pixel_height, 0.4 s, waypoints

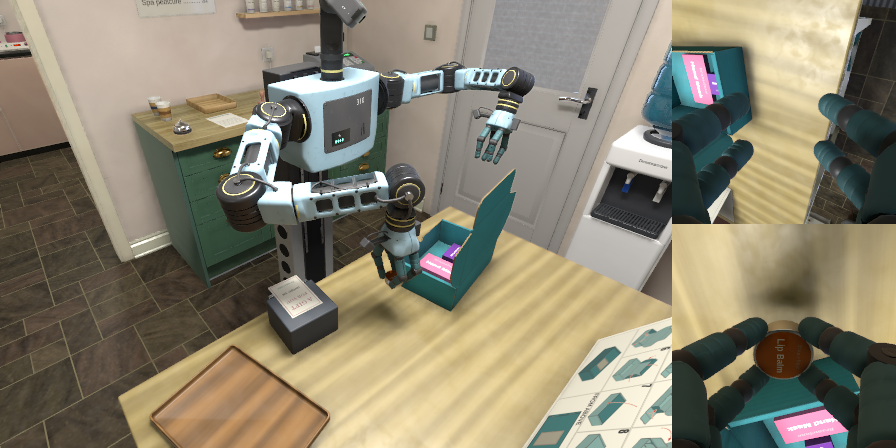R 123 543 616, 0 100 0, -52 0 86, 19, tips 19 -18 130, 19 17 130, -19 18 130, -19 -18 130. L 450 447 1038, -30 91 -30, 63 42 65, 43, tips 18 30 131, 19 -30 131, -19 -30 130, -19 30 131. Base. Camera 663, -1 55 83, 100 1 0

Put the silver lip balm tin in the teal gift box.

R431253114500467499485t500506498i501488496m501489496r501514495 L486156215500500500499t500500499i500500500m500501500r500500500 B500500500
